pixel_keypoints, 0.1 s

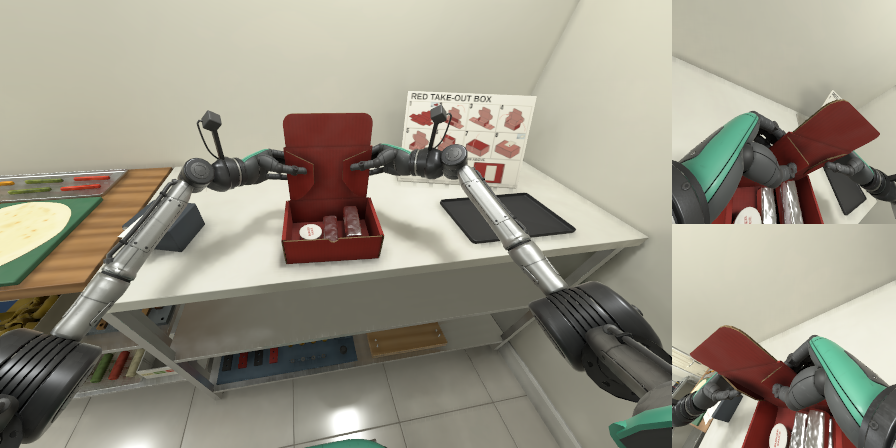R 45 -148 570, -96 27 5, -12 -59 80, 6, tips 14 30 124, 21 50 125, 4 52 124, -12 56 121, -27 59 109. L -85 -138 555, 96 12 24, 13 58 -80, 27, tips 14 -25 125, 21 -67 126, 4 -67 125, -13 -68 121, -28 -69 109. Base. Head -8 35. Camera 445, 2 -75 -66

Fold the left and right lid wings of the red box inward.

R565389490519414489516405499t500499500i501501500m500501500r500503500l500503500 L412399500464418505464409495t501499500i500500500m500500500r500500500l500500500 B500500500
